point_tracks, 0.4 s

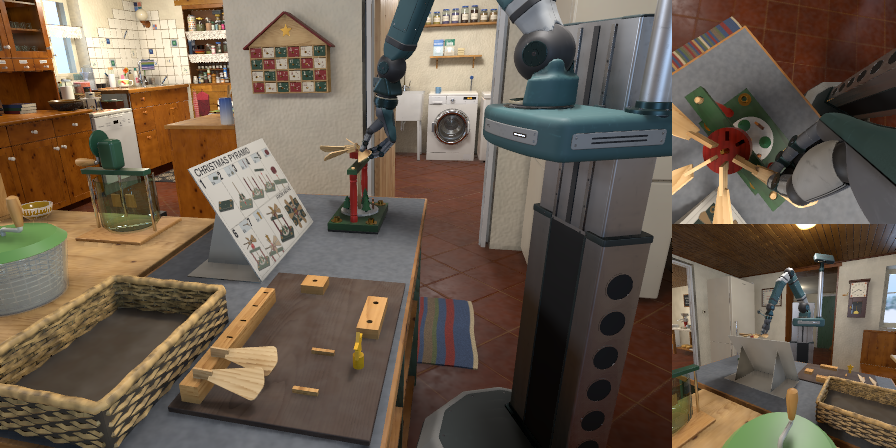R 83 -211 1306, -69 62 38, 72 65 26, 0, tips 16 41 123, 22 53 124, 4 55 125. Base. Camera 479, -3 -94 -34
0: (395.5, 119.5, 1.261)
1: (361.8, 146.6, 1.303)
2: (366.7, 151.5, 1.308)
3: (0.016, 0.041, 0.123)
4: (0.022, 0.053, 0.124)
5: (0.004, 0.055, 0.125)
base: (0.000, 0.000, 0.000)

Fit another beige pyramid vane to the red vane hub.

0: (395.4, 115.1, 1.257)
1: (361.5, 142.4, 1.299)
2: (366.5, 147.3, 1.304)
3: (0.017, 0.053, 0.119)
4: (0.021, 0.045, 0.121)
5: (0.005, 0.050, 0.123)
